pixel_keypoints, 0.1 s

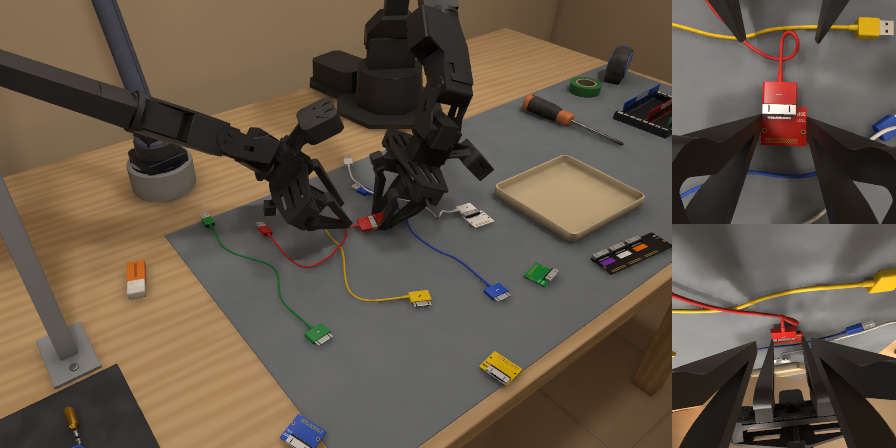R 8 -19 779, 71 39 58, -24 -64 73, 43. L 68 -11 812, -37 78 51, -22 -61 76, 34. Camera 498, -1 -79 -61

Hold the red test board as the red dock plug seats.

R433415493505495495495456491 L586361474544458471553485480
